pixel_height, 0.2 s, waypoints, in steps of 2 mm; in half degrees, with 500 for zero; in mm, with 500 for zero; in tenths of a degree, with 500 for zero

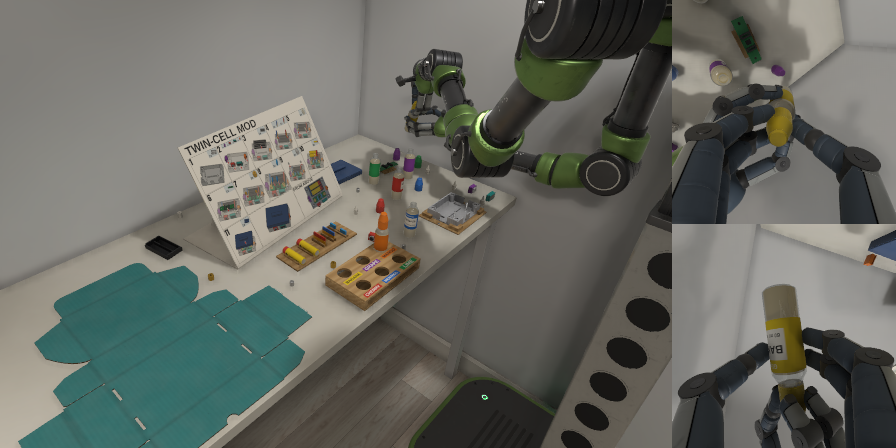R 253 550 1376, -74 10 66, -60 35 -72, 26, tips 0 -20 144, 12 23 146, -12 23 148. L 250 505 1357, -5 88 47, -18 -47 86, 11, tips 0 13 144, 12 -17 146, -12 -14 146. Base. Camera 1545, 2 57 82, 100 -3 0

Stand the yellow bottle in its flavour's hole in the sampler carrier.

R417117498499500501504t500497500i500502500m500502500 L415104520500502500489t500483492i500518493m500514494 B500500500
